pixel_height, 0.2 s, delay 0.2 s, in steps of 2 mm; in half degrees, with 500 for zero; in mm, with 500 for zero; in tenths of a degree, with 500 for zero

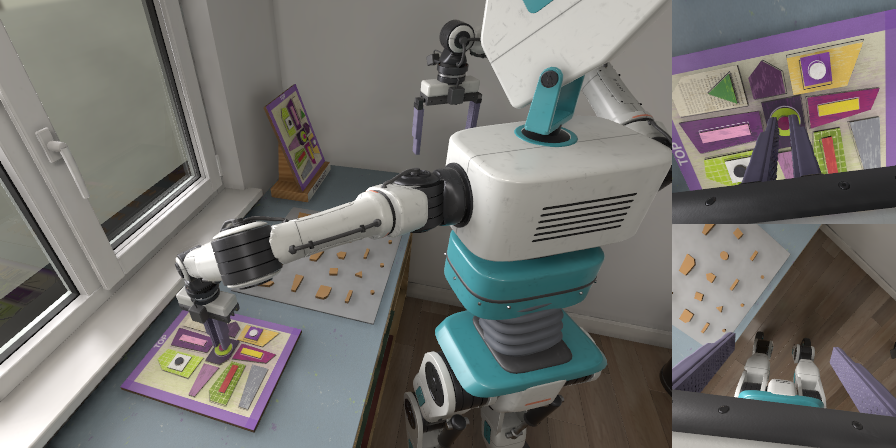R 259 439 935, 0 100 0, 98 0 20, 128. L -311 786 603, 0 100 0, 94 0 -35, 15. Base. Camera 1590, -2 59 81, 100 4 0

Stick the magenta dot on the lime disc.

L220341401500500500485 B500500500
